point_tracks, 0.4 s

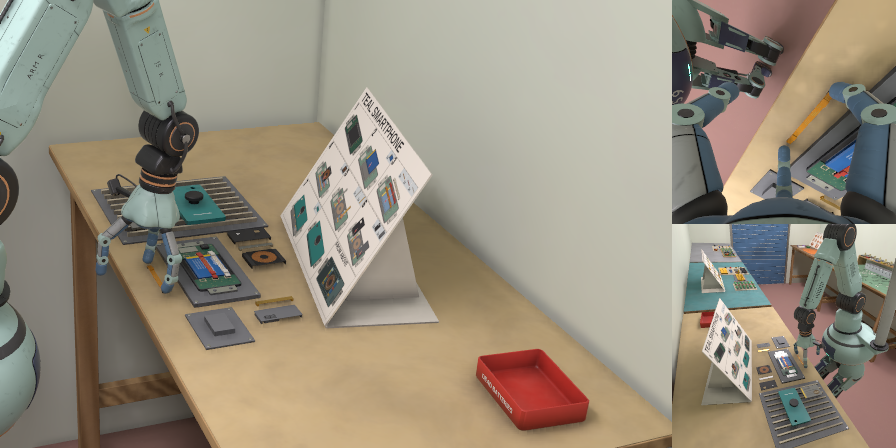R -330 76 1878, -25 91 33, 88 7 47, 110, tips 0 -63 147, 55 32 146, -55 32 147. Base. Camera 907, 7 -90 -42
0: (151.9, 202.7, 1.839)
1: (100.1, 266.5, 1.847)
2: (175.0, 270.2, 1.909)
3: (0.000, -0.063, 0.147)
4: (0.055, 0.032, 0.146)
5: (-0.055, 0.032, 0.147)
base: (0.000, 0.000, 0.000)

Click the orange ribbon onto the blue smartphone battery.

0: (152.2, 204.3, 1.840)
1: (107.5, 268.4, 1.854)
2: (168.6, 271.4, 1.904)
3: (0.000, -0.050, 0.147)
4: (0.045, 0.026, 0.146)
5: (-0.046, 0.026, 0.147)
